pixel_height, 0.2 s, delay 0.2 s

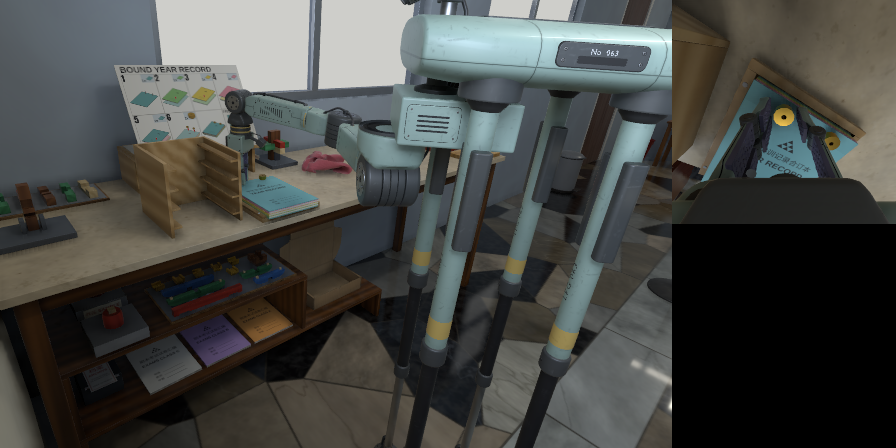R -286 460 1316, -1 100 0, 27 0 96, 32. Base. Camera 521, 3 42 91, 100 -6 0

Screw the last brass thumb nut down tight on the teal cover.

R241176062500395500500
